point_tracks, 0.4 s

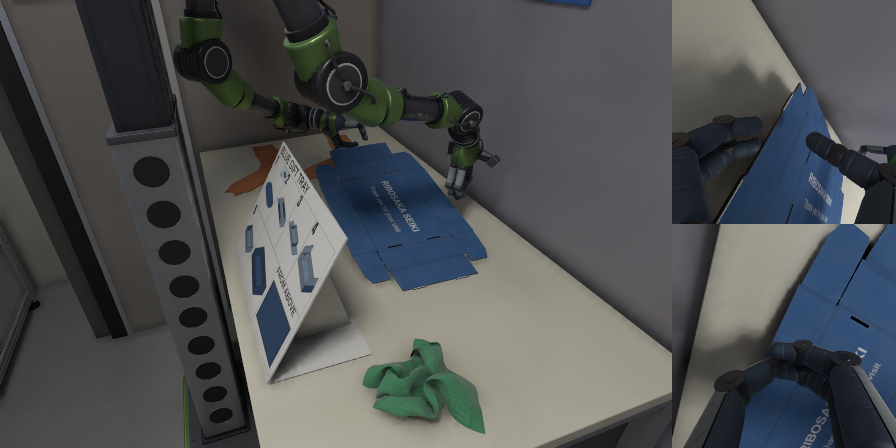R 312 -72 1112, -3 88 48, -65 35 -67, 0, tips 0 5 139, 12 -4 133, -12 -3 134. L 80 -244 1334, 82 45 35, 51 -33 -79, 40, tips 0 29 129, 12 -28 130, -12 -28 131. Base. Camera 625, -4 -85 -53
0: (465.6, 149.4, 1.055)
1: (459.4, 193.4, 1.119)
2: (455.8, 195.8, 1.105)
3: (0.000, 0.005, 0.139)
4: (0.012, -0.004, 0.133)
5: (-0.012, -0.003, 0.134)
10: (328.6, 122.0, 1.292)
11: (366.7, 138.2, 1.310)
12: (355.7, 147.5, 1.357)
13: (0.000, 0.029, 0.129)
14: (0.012, -0.028, 0.130)
15: (-0.012, -0.028, 0.131)
base: (0.000, 0.000, 0.000)

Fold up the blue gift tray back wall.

0: (469.2, 151.7, 1.058)
1: (462.3, 195.7, 1.121)
2: (458.7, 198.0, 1.107)
3: (0.000, -0.006, 0.145)
4: (0.012, 0.011, 0.141)
5: (-0.012, 0.011, 0.141)
10: (328.6, 122.0, 1.292)
11: (366.6, 138.2, 1.310)
12: (355.7, 147.5, 1.357)
13: (0.000, 0.028, 0.129)
15: (-0.012, -0.027, 0.131)
